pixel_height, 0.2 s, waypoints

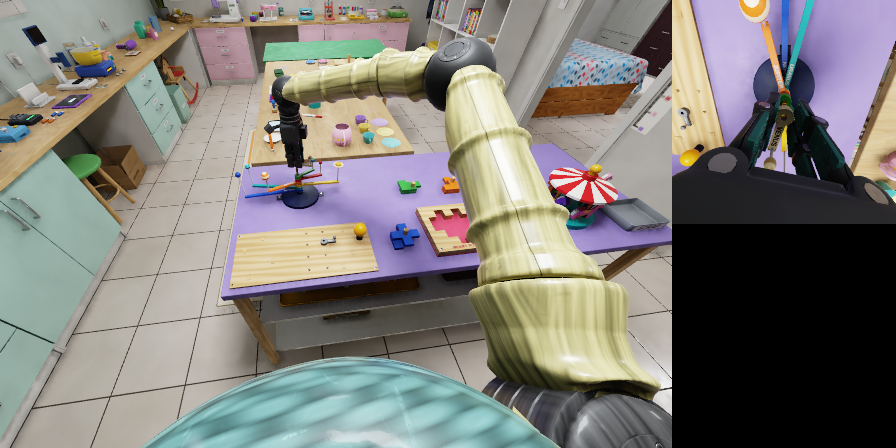R -144 517 795, 0 100 1, 12 -1 99, 20. Base. Camera 678, 0 73 68, 100 0 0

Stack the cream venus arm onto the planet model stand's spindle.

R295162150500500500480 B500500500
